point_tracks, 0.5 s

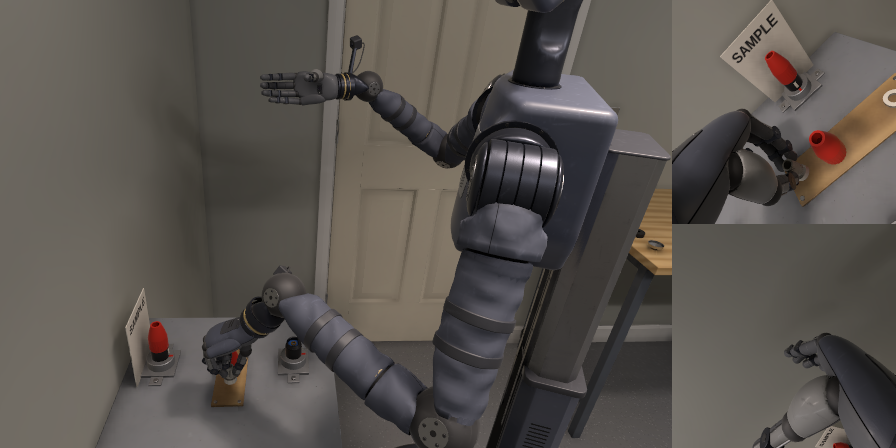R -111 -321 1054, -51 22 -83, -86 -11 50, 96, tips 15 -12 123, 21 106 124, 4 106 125, -13 107 122, -28 104 102. L -201 272 894, -6 88 47, 100 9 -3, 7, tips 15 -34 124, 24 -58 126, 7 -54 125, -10 -40 62, -21 -39 56. Base. Camera 741, 6 -88 -47
0: (314.7, 80.0, 1.154)
1: (306.8, 77.0, 1.025)
2: (264.6, 79.4, 1.083)
3: (0.015, -0.012, 0.123)
4: (0.021, 0.106, 0.124)
5: (0.004, 0.106, 0.125)
6: (-0.013, 0.107, 0.122)
7: (-0.028, 0.104, 0.102)
10: (225.1, 317.5, 0.838)
11: (235.1, 368.4, 0.894)
12: (220.8, 366.9, 0.895)
13: (0.015, -0.034, 0.124)
14: (0.024, -0.058, 0.126)
15: (0.007, -0.054, 0.125)
16: (-0.010, -0.040, 0.062)
17: (-0.021, -0.039, 0.056)
base: (0.000, 0.000, 0.000)

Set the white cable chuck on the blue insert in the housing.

0: (314.7, 80.0, 1.153)
1: (306.8, 77.1, 1.025)
2: (264.6, 79.4, 1.083)
10: (253.6, 289.5, 0.852)
11: (256.9, 343.8, 0.901)
12: (253.1, 337.3, 0.916)
13: (0.016, -0.039, 0.123)
14: (0.023, -0.053, 0.124)
15: (0.007, -0.053, 0.124)
16: (-0.010, -0.042, 0.060)
17: (-0.021, -0.040, 0.054)
